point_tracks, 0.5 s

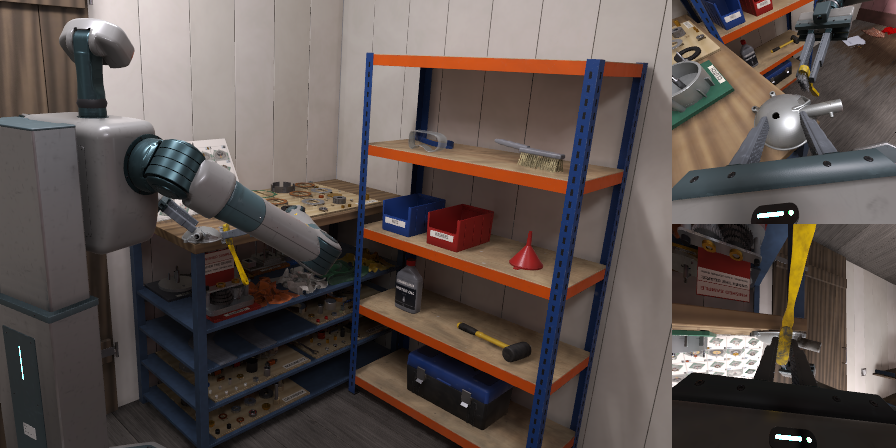R -358 35 1902, -90 20 39, -38 12 -92, 21. L -489 5 1942, 73 62 30, 14 29 -95, 58. Base. Camera 1470, 4 -96 -28
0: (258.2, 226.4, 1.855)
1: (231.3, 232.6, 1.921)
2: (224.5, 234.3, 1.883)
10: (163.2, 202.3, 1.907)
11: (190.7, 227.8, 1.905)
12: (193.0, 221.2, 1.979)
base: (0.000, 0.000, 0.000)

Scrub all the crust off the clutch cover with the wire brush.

0: (257.1, 238.5, 1.874)
1: (222.9, 237.1, 1.898)
2: (220.9, 237.5, 1.878)
10: (164.0, 205.2, 1.910)
11: (190.9, 231.2, 1.909)
12: (193.0, 224.8, 1.983)
